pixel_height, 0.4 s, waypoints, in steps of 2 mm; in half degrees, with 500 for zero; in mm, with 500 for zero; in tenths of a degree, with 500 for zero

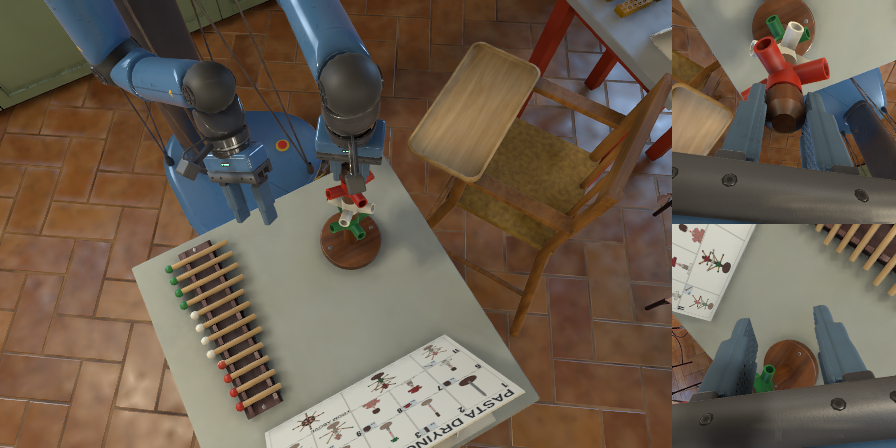R -159 800 345, 20 79 -58, -88 41 24, 48. L 3 736 390, 0 100 0, -99 0 12, 31. Base. Camera 1859, -3 93 38, 100 3 0

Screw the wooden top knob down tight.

R255213530 L350170562499603500490 B500500500
